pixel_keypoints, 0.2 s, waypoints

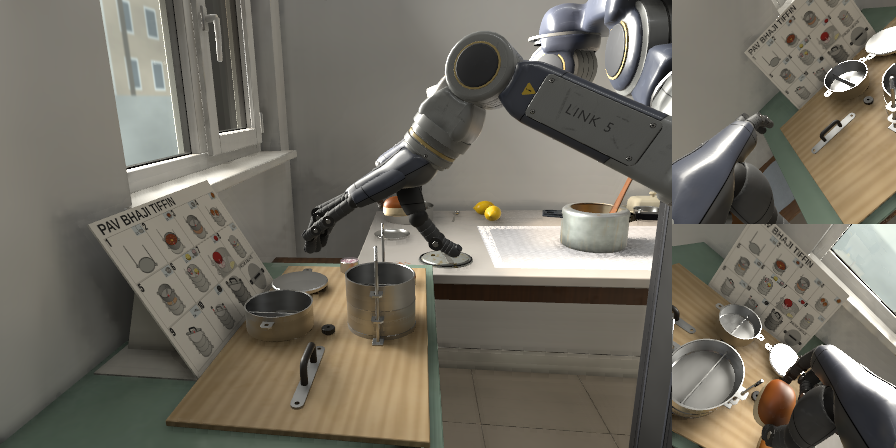R 122 -45 945, 5 97 25, -99 1 16, 35, tips 15 11 124, 15 77 125, 6 45 62, -10 43 56, -22 41 51. L 57 40 569, 4 97 25, 94 5 -34, 96, tips 15 36 106, 21 -130 107, 4 -131 108, -13 -131 104, -31 -125 83. Base. Camera 429, -5 -97 -25

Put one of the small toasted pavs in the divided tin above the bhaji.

R550377445561471448540472446t501516498i502485497m500500500r500500500l501499500 L543402499592553499500544499t500500500i500500499m500500500r500500501l501499500 B500500500
